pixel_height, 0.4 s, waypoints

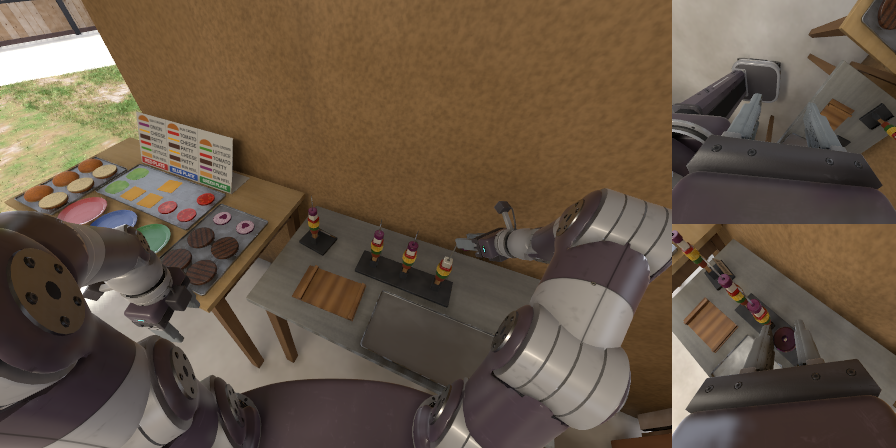R 374 596 489, -29 72 64, 91 -1 42, 31. L -308 525 227, 0 100 0, 10 0 99, 60. Base. Camera 908, 0 73 68, 100 0 0

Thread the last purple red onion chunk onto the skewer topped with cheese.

R459236302500501500496 L182318382500500500500 B500500500
